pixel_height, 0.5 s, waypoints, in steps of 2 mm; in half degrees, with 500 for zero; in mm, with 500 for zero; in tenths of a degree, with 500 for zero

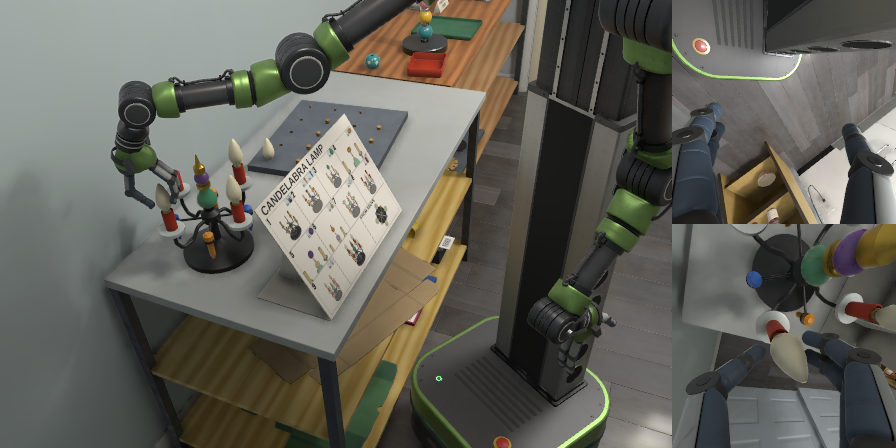R -453 797 1126, 26 96 0, 96 -26 3, 40, tips 0 -29 145, 12 28 147, -12 28 147. L 498 1145 941, 33 92 21, 78 -39 49, 126, tips 0 75 145, 12 -74 147, -12 -74 147. Base. Camera 1810, -5 62 78, 100 7 0

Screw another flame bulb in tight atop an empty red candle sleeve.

R161198507501518500475t500508500i500490500m500495499 L588343333 B500500500
